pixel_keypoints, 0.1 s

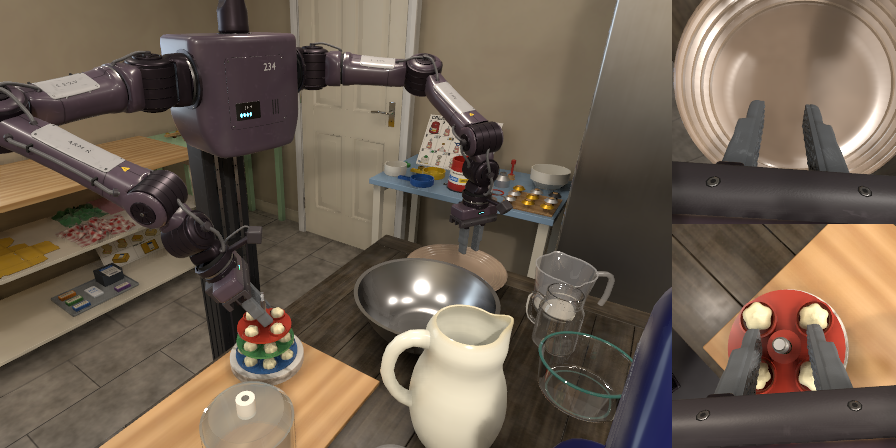R -135 165 808, 51 71 48, 24 42 -88, 35. L 343 60 1112, 0 90 43, -91 17 -37, 30. Base. Camera 618, 0 -90 -43

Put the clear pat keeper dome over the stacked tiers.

R385564496 L637469500 B500500500
